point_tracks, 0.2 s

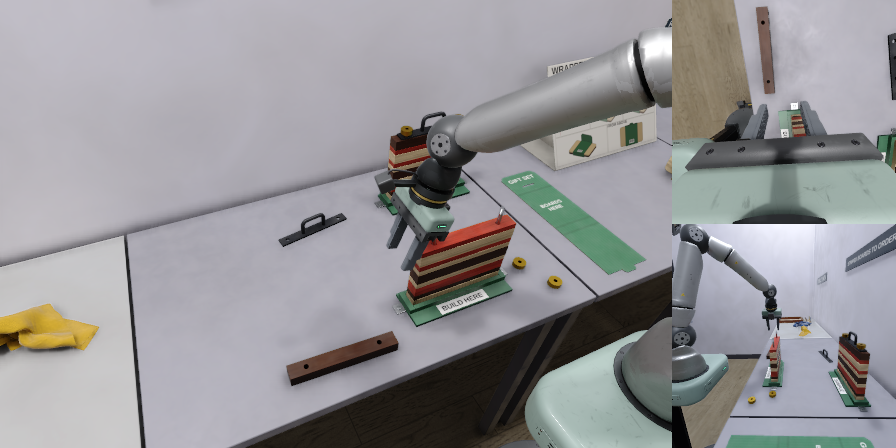R 115 51 774, -26 78 57, -36 -63 69, 46. Camera 777, -1 -74 -68
0: (425.7, 196.9, 0.705)
1: (408.9, 264.8, 0.751)
2: (391.4, 239.5, 0.797)

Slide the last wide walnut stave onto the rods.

0: (399.7, 222.3, 0.702)
1: (390.0, 288.2, 0.753)
2: (374.0, 261.6, 0.799)
